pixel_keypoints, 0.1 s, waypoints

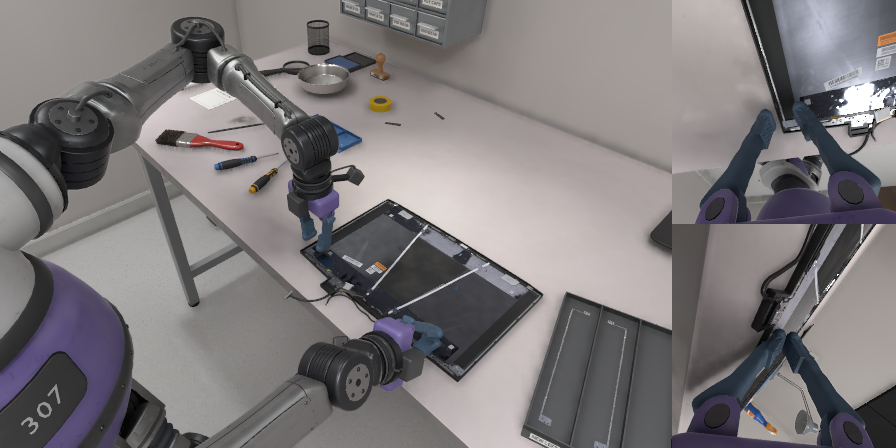R 143 171 711, 68 -4 73, 16 -97 -21, 0. L -37 25 875, 2 72 69, 67 50 -54, 24. Camera 613, -1 -76 -65

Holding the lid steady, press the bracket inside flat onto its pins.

R545699505591679506594661506 L469450492486529496471511497
